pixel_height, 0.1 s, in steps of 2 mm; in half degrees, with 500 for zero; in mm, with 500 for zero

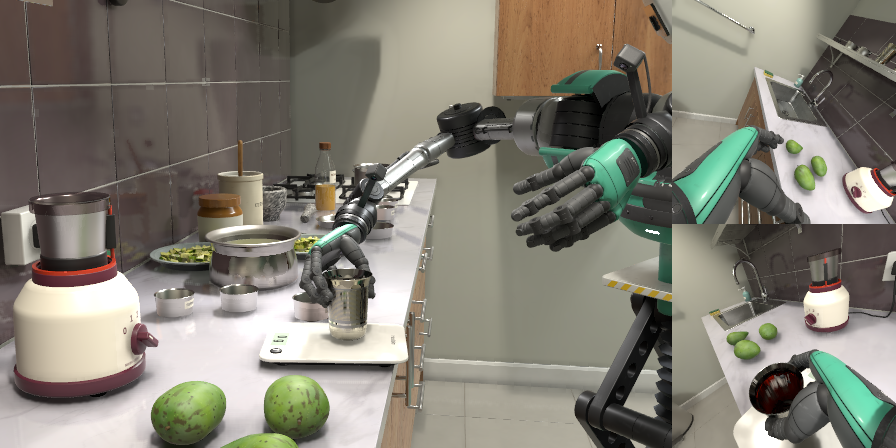R 15 324 1128, 31 65 -69, -91 -1 -41, 57, tips 15 10 124, 24 81 126, 6 82 125, -11 42 56, -22 42 51. L 216 141 872, -86 44 26, 21 -15 97, 96, tips 15 12 123, 21 -106 124, 4 -106 125, -13 -107 122, -28 -104 102. Camera 1318, 0 19 98, 100 0 0

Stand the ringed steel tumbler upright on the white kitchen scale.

R346296494500500500485t502521498i499488499m500490498r500500500l500500500 L523201588
